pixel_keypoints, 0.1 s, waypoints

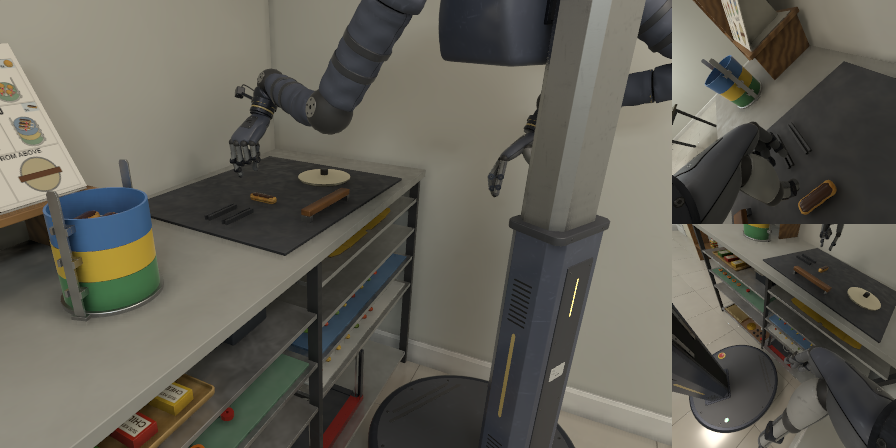R 456 -89 1186, 15 99 3, -97 14 19, 96, tips 15 -12 123, 21 106 124, 4 106 125, -13 107 122, -28 104 102. L -226 -141 1224, 5 89 45, 59 -39 71, 21, tips 15 -21 125, 15 -72 126, 7 -43 74, -10 -40 66, -21 -39 59. Base. Camera 1253, 0 -92 -39

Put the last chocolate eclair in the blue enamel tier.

R675374501706439500658451500t500500500i500500500m500500500r500500500l500500500 L412353514423418512415424517t500500500i500500500m500500500r500499499l500500500 B500500500
